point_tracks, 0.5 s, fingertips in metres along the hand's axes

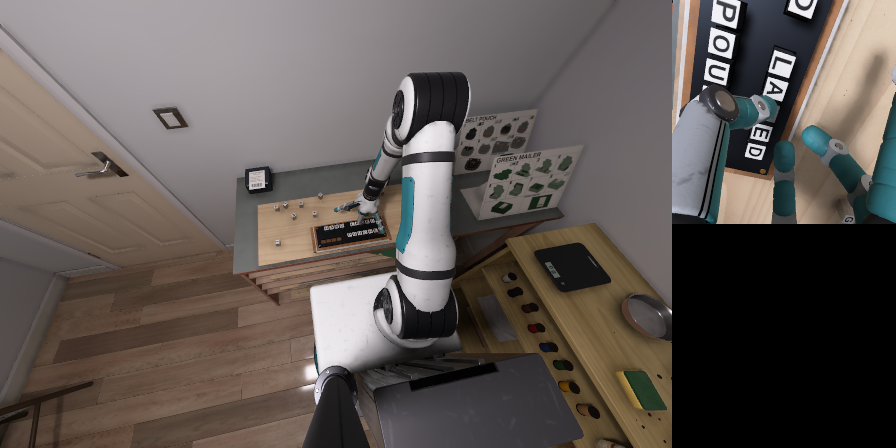R 114 -35 987, -12 50 86, 42 -76 50, 30, tips 0 -23 147, 111 -36 131, 14 19 146, -13 18 147, -109 -35 133. Base. Head -10 60. Camera 1748, 0 -50 -87
0: (367.4, 198.9, 0.884)
1: (358.7, 219.3, 0.975)
2: (362.8, 211.0, 1.000)
3 thumb: (0.000, -0.023, 0.147)
4 index: (0.111, -0.036, 0.131)
5 middle: (0.014, 0.019, 0.146)
6 ring: (-0.013, 0.018, 0.147)
7 little: (-0.109, -0.035, 0.133)
base: (0.000, 0.000, 0.000)
head: (-0.175, 1.046)

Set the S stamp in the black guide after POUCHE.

0: (336.2, 181.5, 0.928)
1: (330.9, 201.6, 1.023)
2: (338.6, 195.7, 1.042)
4 index: (0.113, -0.036, 0.129)
6 ring: (-0.013, 0.019, 0.147)
7 little: (-0.113, -0.037, 0.129)
head: (-0.177, 1.046)
